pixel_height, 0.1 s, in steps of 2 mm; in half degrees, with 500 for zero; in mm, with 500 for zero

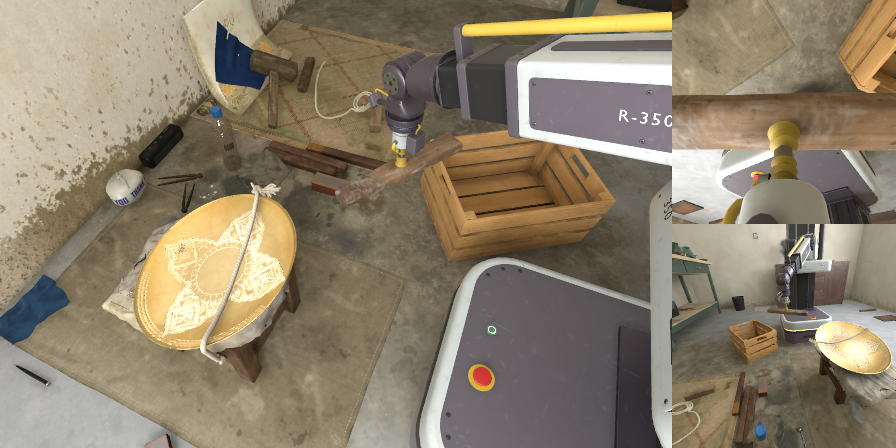R 121 602 566, 5 99 -11, 71 4 71, 0. Camera 1023, -2 82 57, 100 2 0

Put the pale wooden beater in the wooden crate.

R424154210502505500500
